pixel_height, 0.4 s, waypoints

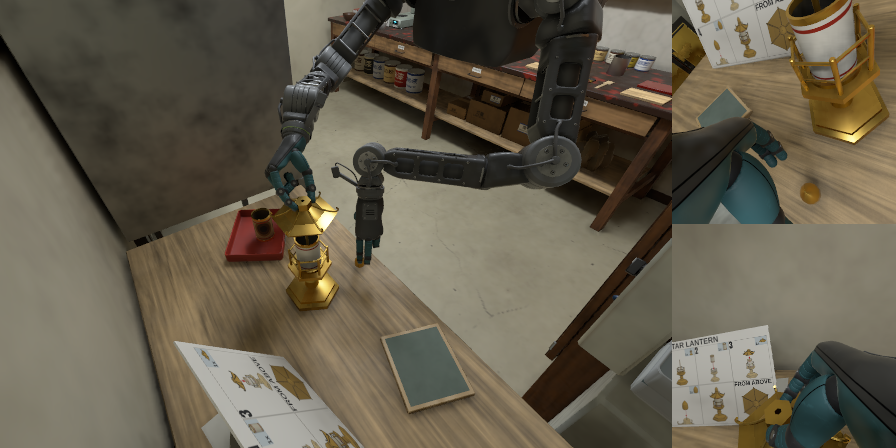R -78 402 524, 42 68 -60, -82 1 -57, 13, tips 16 28 124, 15 66 126, 7 45 62, -10 43 56. L 55 604 604, 1 97 26, 1 -26 97, 84, tips 15 3 125, 23 -96 125, 6 -96 126, -10 -40 66. Camera 690, -1 66 75, 100 2 0

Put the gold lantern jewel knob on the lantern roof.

R301202282500500500487t503521493i504479493m500500500r500500500 L361242086500500500501t500500500m500500499r500500500
